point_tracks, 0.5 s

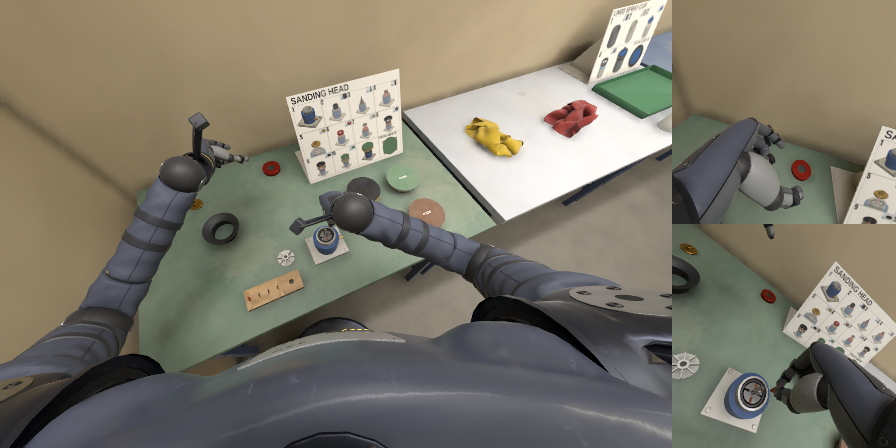R -16 -7 621, 0 49 87, -31 -83 47, 0, tips 15 42 124, 17 55 125, 6 45 63, -10 43 56, -22 41 51. L -282 -199 624, 45 -20 87, 80 52 -29, 40, tips 15 -9 124, 15 -84 125, 6 -43 74, -10 -40 66, -21 -39 60. Base. Camera 690, 0 -49 -87
0: (327.9, 194.4, 0.516)
1: (330.4, 223.4, 0.616)
2: (328.2, 217.4, 0.625)
3: (0.015, 0.042, 0.124)
4: (0.017, 0.055, 0.125)
5: (0.006, 0.045, 0.063)
6: (-0.010, 0.043, 0.056)
7: (-0.022, 0.041, 0.051)
10: (190.1, 147.7, 0.520)
11: (240.9, 156.4, 0.616)
12: (226.6, 147.2, 0.633)
13: (0.015, -0.009, 0.124)
14: (0.015, -0.084, 0.125)
15: (0.006, -0.043, 0.074)
16: (-0.010, -0.040, 0.066)
17: (-0.021, -0.039, 0.060)
base: (0.000, 0.000, 0.000)

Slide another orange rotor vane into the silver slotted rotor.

0: (327.0, 201.4, 0.538)
1: (329.5, 228.3, 0.638)
2: (327.5, 222.5, 0.648)
3: (0.016, 0.052, 0.121)
4: (0.018, 0.044, 0.121)
6: (-0.010, 0.042, 0.056)
7: (-0.021, 0.041, 0.052)
13: (0.014, -0.009, 0.124)
16: (-0.010, -0.041, 0.066)
